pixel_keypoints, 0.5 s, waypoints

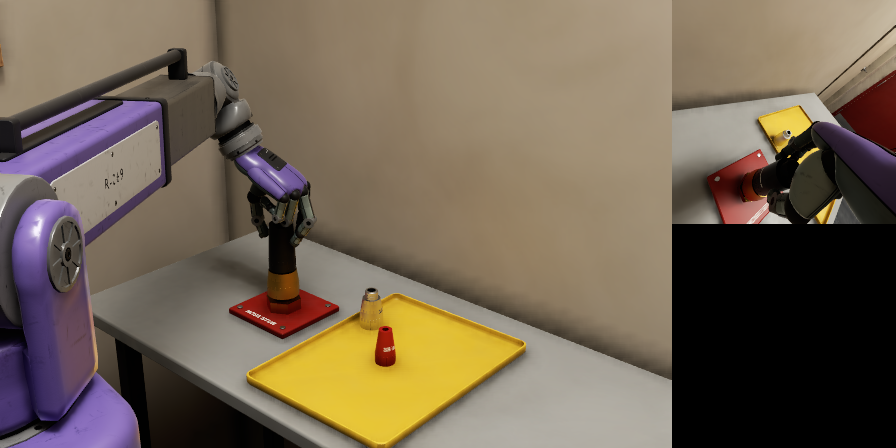R -80 11 1397, -7 91 42, 95 19 -25, 35, tips 13 21 122, 24 71 123, 6 72 123, -8 28 65, -17 31 57. Base. Camera 1483, -1 -92 -39

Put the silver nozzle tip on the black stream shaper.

R456318475434443460477436485t502496500i499506499m500505499r499501507l500499507 B500500500
